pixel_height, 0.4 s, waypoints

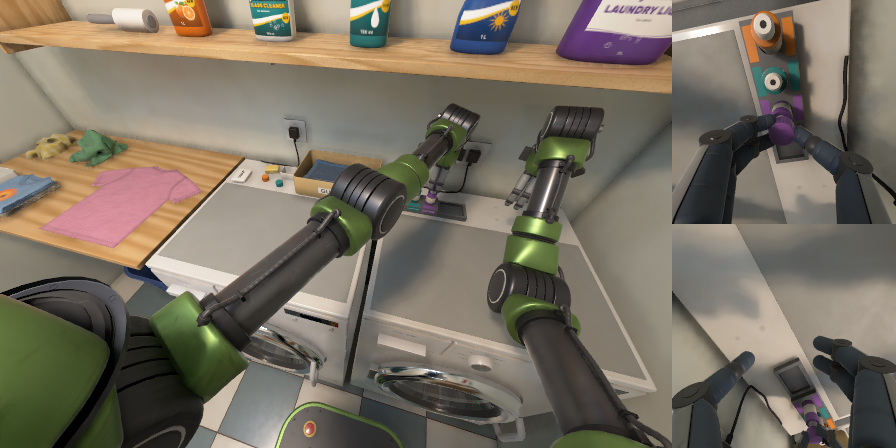R 506 445 528, 0 100 0, -62 0 -79, 64, tips 0 -41 145, 12 40 146, -12 39 146. L 319 481 624, 0 100 0, 50 0 86, 15, tips 0 17 144, 12 -17 146, -12 -15 146. Base. Camera 583, 0 73 69, 100 0 0

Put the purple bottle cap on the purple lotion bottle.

R516194139500500500501t500500500i500500500m500500500 L434186092500500500486t500472485i500528486m500525487 B500500500
